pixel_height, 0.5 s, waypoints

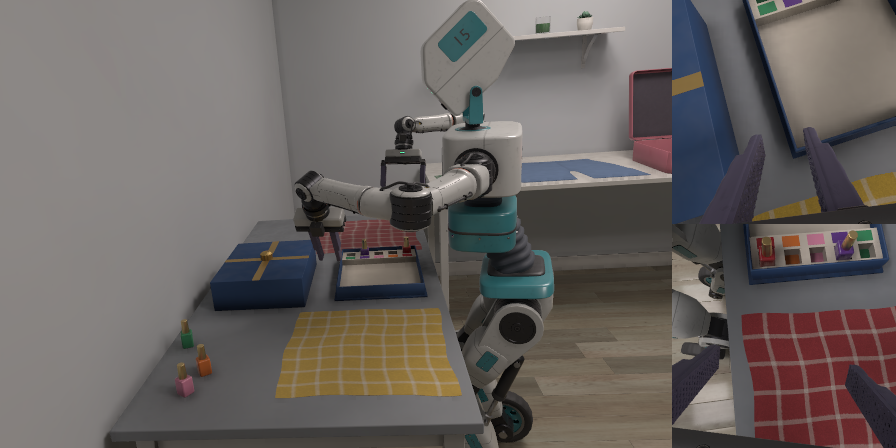R 205 472 1828, -12 92 -37, -95 0 32, 128. L -58 508 1356, 11 88 46, 97 0 -24, 40. Base. Camera 648, -2 29 96, 100 8 0

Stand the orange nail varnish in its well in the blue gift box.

R401194175500500500500 L288274134503408501500
